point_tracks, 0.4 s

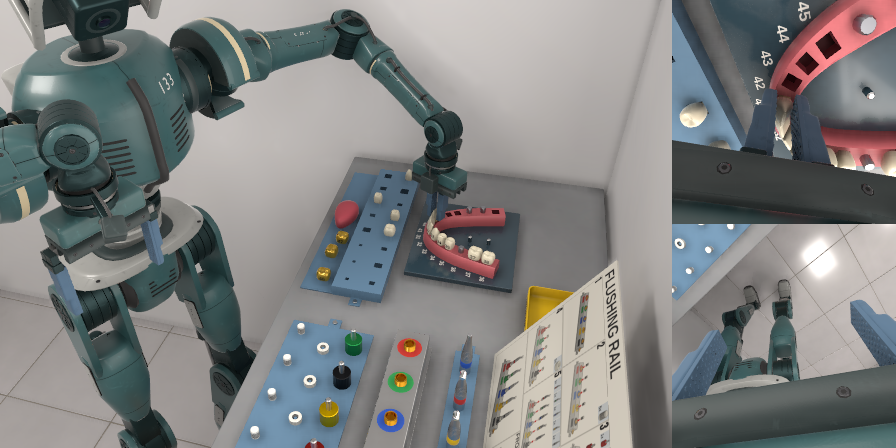R -279 69 822, 3 79 62, -67 47 -58, 110. L 221 -26 1425, 3 79 61, 72 41 -56, 14. Base. Camera 923, -3 -79 -62
0: (90.4, 200.6, 0.749)
1: (157.3, 251.5, 0.860)
2: (68.9, 305.0, 0.785)
10: (439.1, 165.2, 1.351)
11: (441.5, 214.3, 1.415)
12: (429.0, 208.0, 1.435)
base: (0.000, 0.000, 0.000)

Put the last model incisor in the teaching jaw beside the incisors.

10: (438.9, 167.4, 1.355)
11: (438.8, 215.0, 1.423)
12: (431.4, 211.3, 1.434)
